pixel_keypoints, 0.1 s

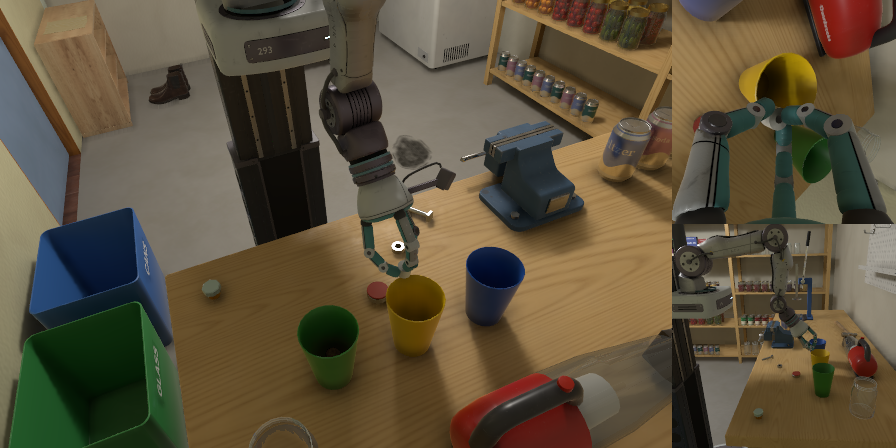R 97 57 609, 34 93 14, -59 33 -74, 11, tips 0 -16 122, 4 2 118, -14 8 122. Camera 609, -7 -72 -69

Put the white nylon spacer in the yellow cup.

R557469456588590457581600469t500508497i500500500m509495496
